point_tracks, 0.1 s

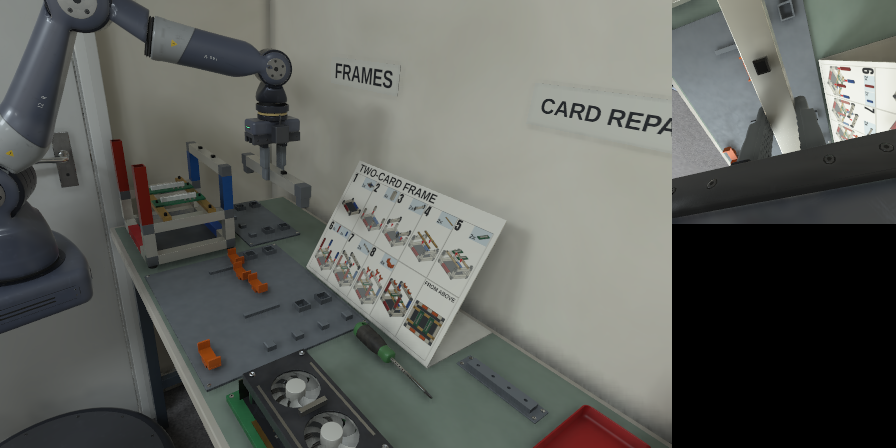R -140 -114 956, -5 91 41, 82 -20 54, 25. Base. Camera 547, 5 -91 -41
0: (271.6, 118.0, 0.907)
1: (263.2, 173.5, 0.944)
2: (281.2, 170.9, 0.968)
base: (0.000, 0.000, 0.000)

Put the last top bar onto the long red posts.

0: (262.6, 99.3, 0.898)
1: (259.5, 155.5, 0.941)
2: (267.7, 154.6, 0.952)
